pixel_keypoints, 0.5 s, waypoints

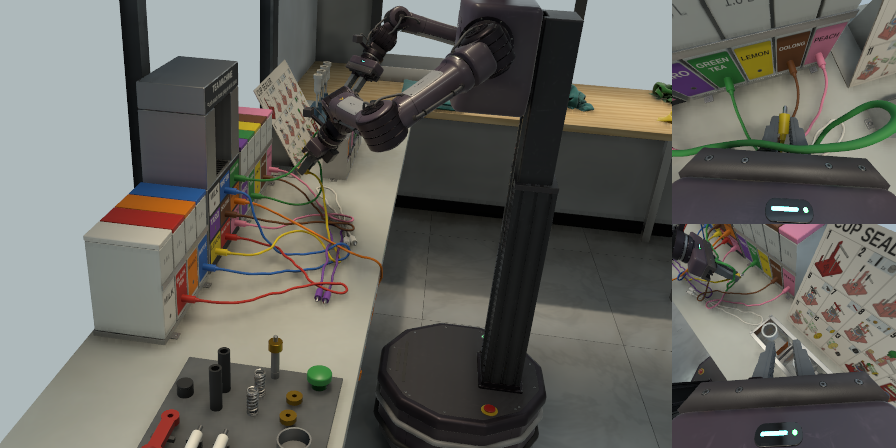R 38 -404 2226, -54 84 -9, -66 -36 66, 24. L -87 -154 1996, -52 59 61, 52 -35 78, 14. Base. Camera 1620, 5 -90 -44

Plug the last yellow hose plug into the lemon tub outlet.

R532258499516307500506302500 L489375501468416498465419503 B500500500
